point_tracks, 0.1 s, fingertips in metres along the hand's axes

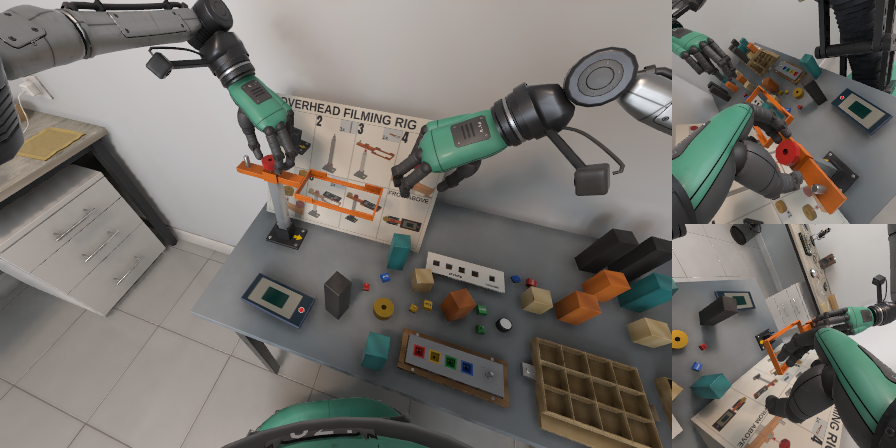R 144 -61 438, -7 34 94, -99 5 -9, 48, tips 15 16 124, 23 78 126, 6 79 125, -10 40 66, -21 40 59. L -126 -123 513, -1 64 77, -80 -47 38, 46, tips 15 -16 124, 24 -77 126, 6 -78 125, -10 -40 65, -21 -39 59. Base. Head -5 46. Camera 564, 1 -63 -78
0: (461.1, 138.9, 0.326)
1: (443.3, 184.8, 0.441)
2: (403.2, 186.2, 0.435)
3 thumb: (0.015, 0.016, 0.124)
4 index: (0.023, 0.078, 0.126)
5 middle: (0.006, 0.079, 0.125)
6 ring: (-0.010, 0.040, 0.066)
7 little: (-0.021, 0.040, 0.059)
10: (255.4, 95.7, 0.421)
11: (257.0, 152.2, 0.526)
12: (281.4, 165.6, 0.501)
13 thumb: (0.015, -0.016, 0.124)
14 index: (0.024, -0.077, 0.126)
15 middle: (0.006, -0.078, 0.125)
16 ring: (-0.010, -0.040, 0.065)
17 little: (-0.021, -0.039, 0.059)
base: (0.000, 0.000, 0.000)
head: (-0.089, 0.804)

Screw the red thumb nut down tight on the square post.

0: (461.1, 139.2, 0.325)
1: (443.4, 185.0, 0.441)
2: (403.2, 186.5, 0.435)
3 thumb: (0.015, 0.015, 0.124)
6 ring: (-0.010, 0.040, 0.065)
10: (254.2, 95.3, 0.420)
11: (252.4, 156.5, 0.516)
12: (285.5, 160.5, 0.508)
14 index: (0.024, -0.076, 0.125)
